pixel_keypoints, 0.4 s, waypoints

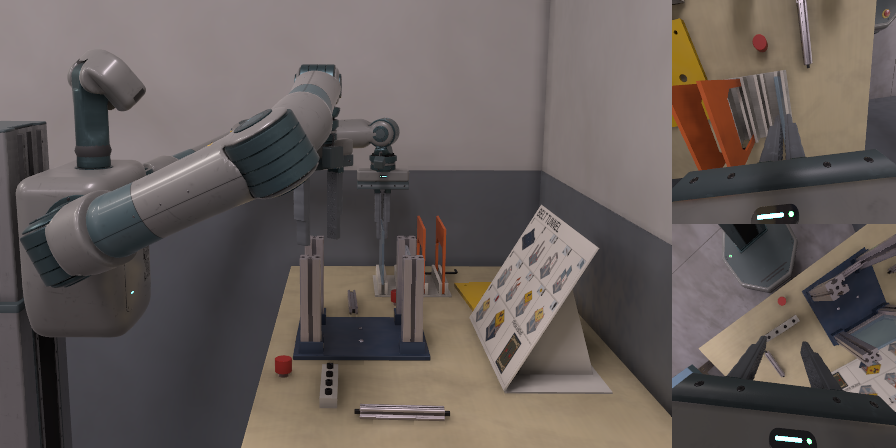R -30 19 1446, 0 98 20, 69 -14 71, 64. L 118 25 2111, 0 98 20, -100 -1 1, 5. Base. Camera 580, 0 -98 -20

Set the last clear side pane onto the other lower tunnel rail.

R482414500465520500498509500 L531392444528466444535466444 B500500500
